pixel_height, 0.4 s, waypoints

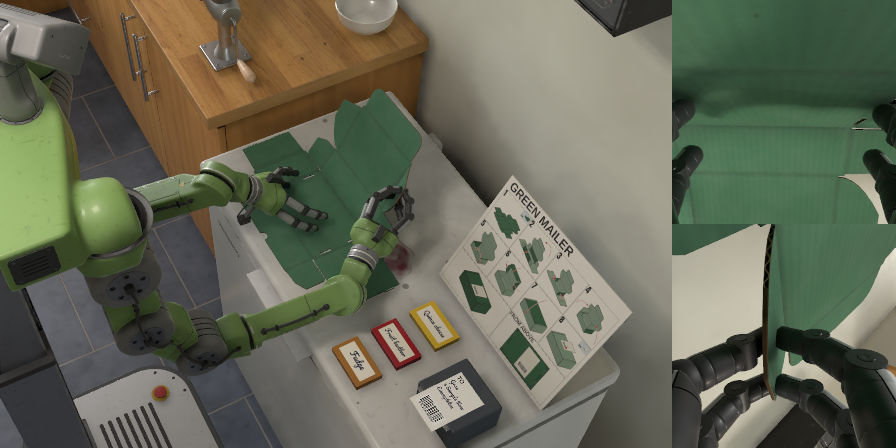R 157 1487 1246, 42 -18 89, -87 -37 34, 0, tips 18 -12 145, 18 1 143, -18 -1 142, -18 -14 144. L -35 1594 1315, 69 63 37, -47 0 88, 119, tips 18 67 147, 18 -68 146, -18 -68 146, -18 68 146. Base. Camera 1623, 2 79 62, 100 -2 0

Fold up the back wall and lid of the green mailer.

R398193128495500508500t500506497i500493496m500493496r500507498 L302204010498499502497t505496501i500499500m500500500 B500500500
